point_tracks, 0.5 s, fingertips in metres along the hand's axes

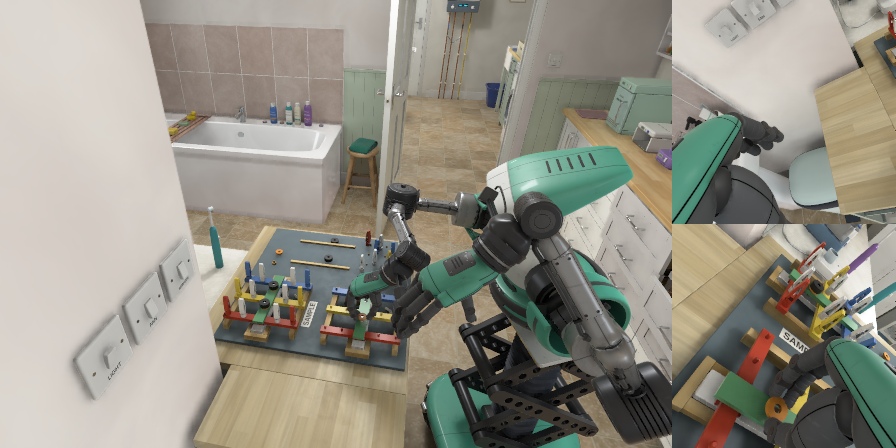R 68 233 1049, -2 84 55, -98 -12 15, 16, tips 15 30 124, 24 62 125, 6 61 126, -10 43 56, -22 42 51. L 155 148 642, -1 85 53, 100 -4 8, 96, tips 15 12 123, 21 -106 124, 4 -106 125, -13 -107 122, -28 -104 102. Base. Camera 831, 1 -85 -53
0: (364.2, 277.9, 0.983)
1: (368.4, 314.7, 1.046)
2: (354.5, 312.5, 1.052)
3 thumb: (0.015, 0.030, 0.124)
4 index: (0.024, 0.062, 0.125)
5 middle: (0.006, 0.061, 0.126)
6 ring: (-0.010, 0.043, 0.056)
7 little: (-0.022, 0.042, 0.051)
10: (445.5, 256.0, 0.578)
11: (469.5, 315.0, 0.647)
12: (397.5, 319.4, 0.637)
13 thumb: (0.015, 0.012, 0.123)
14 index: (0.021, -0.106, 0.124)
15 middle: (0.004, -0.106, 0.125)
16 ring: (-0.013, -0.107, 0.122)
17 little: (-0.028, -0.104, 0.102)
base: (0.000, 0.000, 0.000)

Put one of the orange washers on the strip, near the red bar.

0: (364.2, 281.2, 0.990)
1: (365.2, 317.1, 1.054)
2: (357.3, 315.8, 1.057)
3 thumb: (0.016, 0.041, 0.121)
4 index: (0.023, 0.056, 0.124)
5 middle: (0.006, 0.054, 0.123)
6 ring: (-0.010, 0.044, 0.055)
10: (445.3, 255.8, 0.578)
11: (469.4, 314.8, 0.647)
12: (397.4, 319.2, 0.637)
